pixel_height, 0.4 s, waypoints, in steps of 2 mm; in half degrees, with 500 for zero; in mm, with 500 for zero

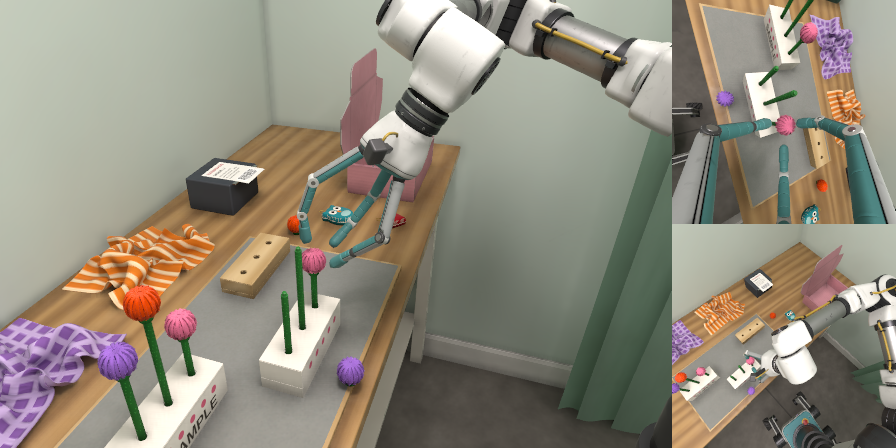R -16 377 574, -53 85 0, -44 -27 86, 44, tips 0 -28 199, 24 14 199, -25 14 199. Camera 1362, 0 51 86, 100 1 0

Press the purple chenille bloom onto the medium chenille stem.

R361272486500488499499t500501500i500500500m500500500
